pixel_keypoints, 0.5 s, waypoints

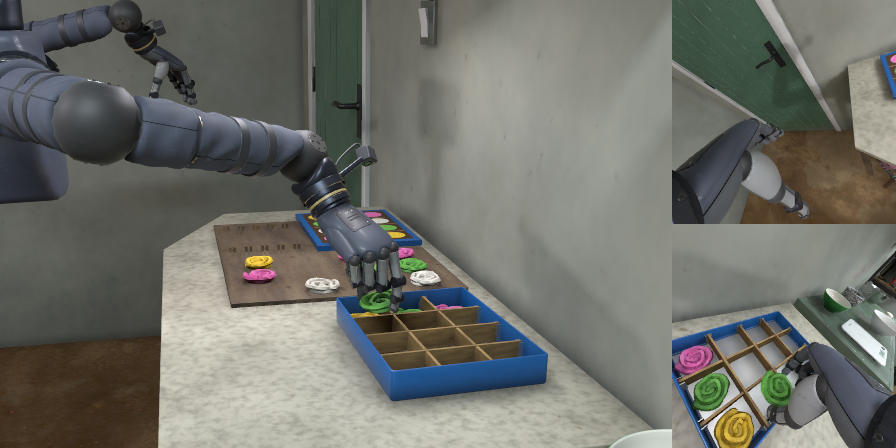R 59 101 1098, 14 93 35, 64 18 -74, 33, tips 15 12 125, 15 76 125, 6 45 63, -10 42 56, -22 42 51. L -390 -293 1893, 0 97 24, -68 18 -71, 96, tips 15 12 123, 21 -106 124, 4 -106 125, -13 -107 122, -28 -104 102. Base. Camera 436, 0 -97 -24

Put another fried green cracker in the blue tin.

R528499501531613496549624506t500513499i501487498m500500500r500500500l501499501 L334239500
